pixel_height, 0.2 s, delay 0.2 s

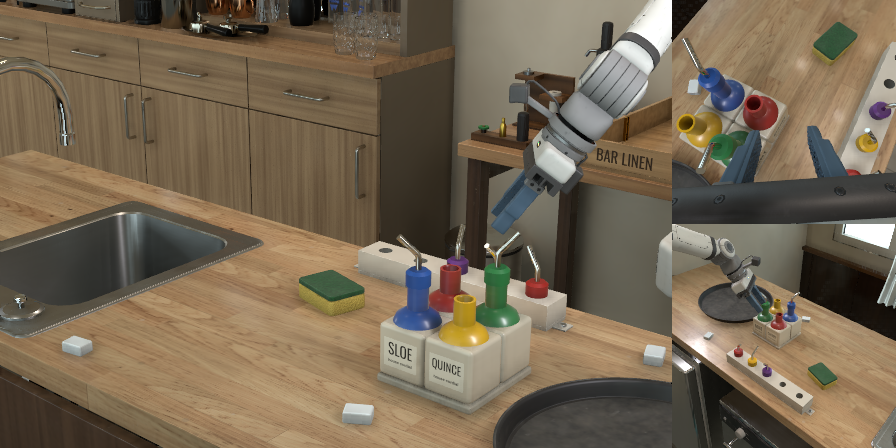R 219 497 1412, -58 81 7, 13 1 99, 47. Base. Camera 693, 0 34 94, 100 1 0

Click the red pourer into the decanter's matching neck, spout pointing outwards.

R543228153501478497500 B500500500
